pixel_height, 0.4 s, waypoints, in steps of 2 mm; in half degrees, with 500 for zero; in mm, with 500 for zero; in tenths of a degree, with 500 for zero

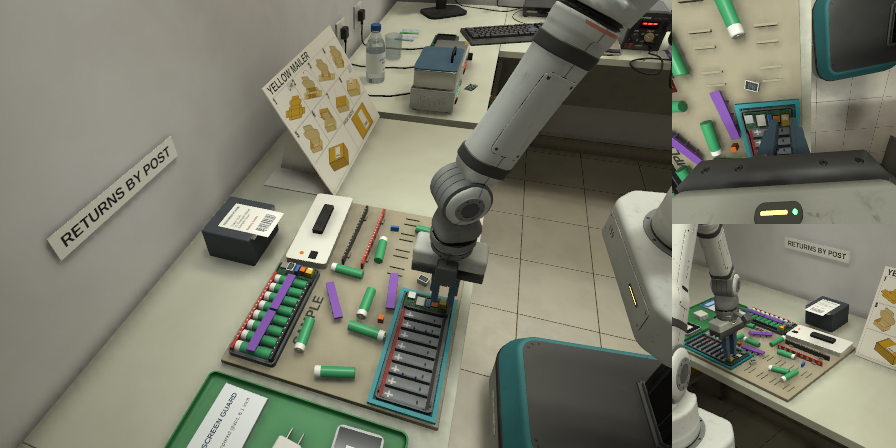R 157 602 481, 0 100 0, 94 -1 -33, 16. Base. Camera 1408, -3 66 75, 100 5 0

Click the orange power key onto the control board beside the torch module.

R381299408500493500503
